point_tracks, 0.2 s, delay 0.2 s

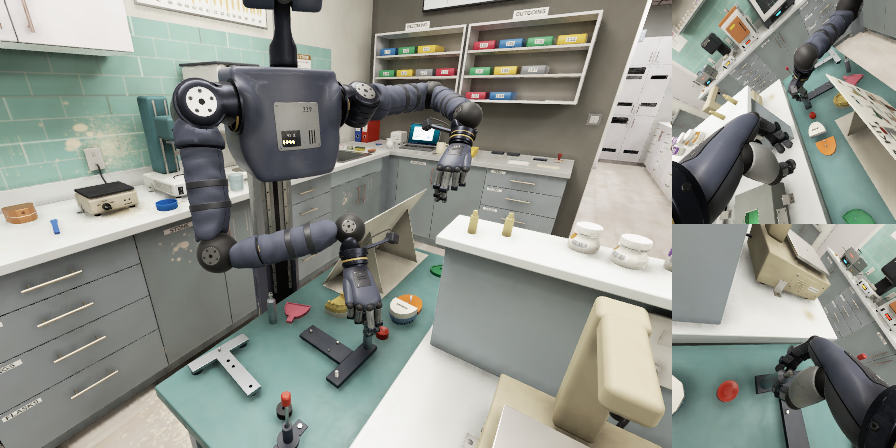R 72 229 709, 0 92 40, 24 39 -89, 14, tips 15 32 124, 24 62 125, 7 60 125, -10 43 55, -22 42 51. L 284 -76 834, -1 92 39, 50 -33 80, 16, tips 15 -32 124, 23 -62 125, 6 -63 125, -10 -40 66, -21 -39 59. Base. Camera 566, 1 -92 -39
0: (368.8, 279.6, 0.661)
1: (364.1, 319.2, 0.724)
2: (369.1, 329.4, 0.694)
3: (0.015, 0.032, 0.124)
4: (0.024, 0.062, 0.125)
5: (0.007, 0.060, 0.125)
6: (-0.010, 0.043, 0.055)
7: (-0.022, 0.042, 0.051)
10: (448.4, 148.9, 0.787)
11: (443.1, 192.7, 0.848)
12: (440.0, 196.3, 0.820)
13: (0.015, -0.032, 0.124)
14: (0.023, -0.062, 0.125)
15: (0.006, -0.063, 0.125)
16: (-0.010, -0.040, 0.066)
17: (-0.021, -0.039, 0.059)
base: (0.000, 0.000, 0.000)

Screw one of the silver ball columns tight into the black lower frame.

0: (369.8, 279.3, 0.662)
1: (367.4, 320.9, 0.719)
2: (367.0, 327.1, 0.701)
3: (0.017, 0.044, 0.121)
4: (0.022, 0.055, 0.123)
5: (0.006, 0.055, 0.122)
6: (-0.010, 0.044, 0.055)
7: (-0.021, 0.042, 0.051)
10: (448.3, 148.8, 0.787)
11: (443.0, 192.6, 0.848)
12: (439.9, 196.1, 0.820)
14: (0.023, -0.063, 0.126)
15: (0.006, -0.063, 0.126)
